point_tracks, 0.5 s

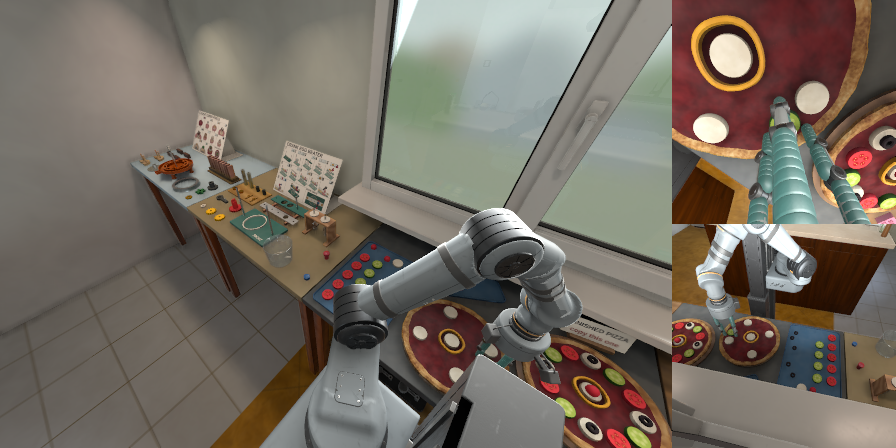R 423 387 670, -1 78 63, 56 -52 65, 48. Base. Camera 761, 0 -78 -63
0: (508.1, 342.9, 0.595)
1: (486.5, 374.8, 0.648)
2: (490.2, 352.7, 0.692)
base: (0.000, 0.000, 0.000)

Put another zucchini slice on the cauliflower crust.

0: (509.1, 340.1, 0.588)
1: (487.1, 373.0, 0.641)
2: (491.0, 350.0, 0.687)
